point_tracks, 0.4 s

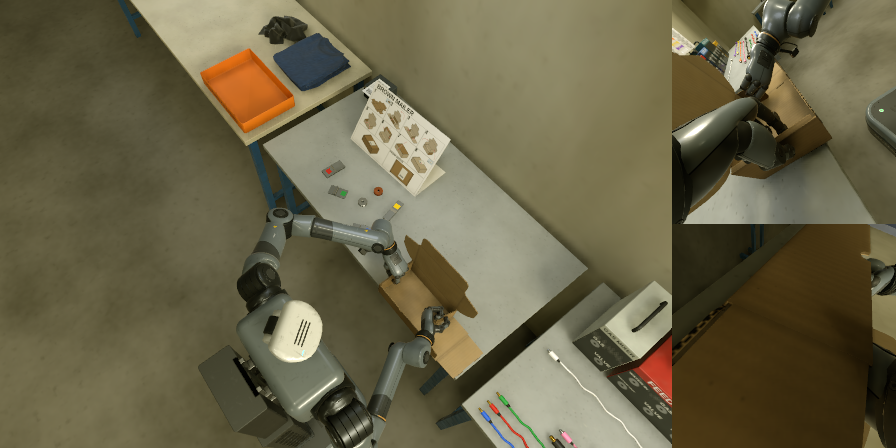R 400 330 1607, 90 -15 41, -35 -81 47, 0, tips 16 35 108, 24 50 110, 6 45 63, -14 43 56. L 215 198 1674, 3 47 88, -61 -69 39, 0, tips 20 -39 123, 25 -60 123, 6 -40 64, -13 -37 60. Base. Camera 2438, -3 -47 -88
0: (418.0, 321.9, 1.557)
1: (446.5, 316.4, 1.602)
2: (443.9, 311.4, 1.611)
3: (0.016, 0.035, 0.108)
4: (0.024, 0.050, 0.110)
5: (0.006, 0.045, 0.063)
6: (-0.014, 0.043, 0.056)
10: (394.5, 263.0, 1.568)
11: (390.0, 273.3, 1.678)
12: (393.5, 277.2, 1.670)
13: (0.020, -0.039, 0.123)
14: (0.025, -0.060, 0.123)
15: (0.006, -0.040, 0.064)
16: (-0.013, -0.037, 0.060)
base: (0.000, 0.000, 0.000)

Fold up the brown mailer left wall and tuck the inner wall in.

0: (417.7, 322.4, 1.566)
1: (446.6, 316.8, 1.607)
2: (444.0, 311.8, 1.617)
3: (0.020, 0.054, 0.097)
4: (0.023, 0.033, 0.096)
5: (0.006, 0.045, 0.064)
6: (-0.013, 0.043, 0.056)
10: (395.3, 264.4, 1.574)
11: (390.8, 274.8, 1.683)
12: (394.4, 278.8, 1.675)
13: (0.022, -0.058, 0.116)
14: (0.024, -0.053, 0.120)
